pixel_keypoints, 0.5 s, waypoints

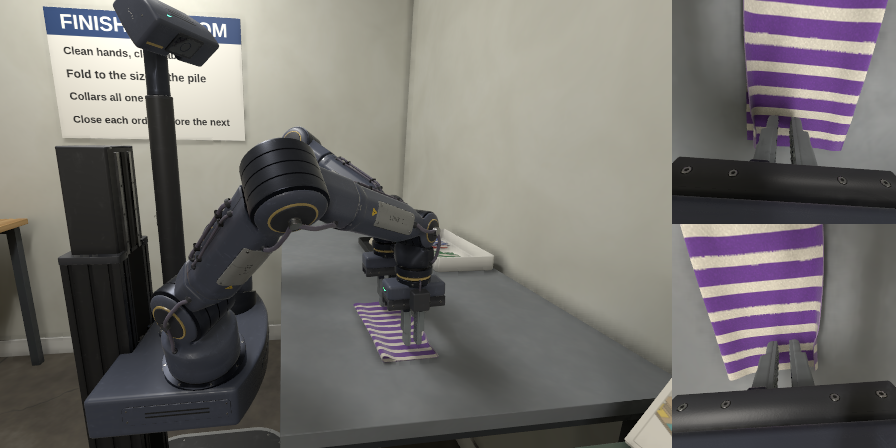R 150 224 708, 3 97 23, 99 -6 14, 12. L 124 187 877, 3 97 23, -99 6 -14, 12. Base. Camera 401, 1 -97 -22

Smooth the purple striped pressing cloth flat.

R576591503 L550549504 B501500500
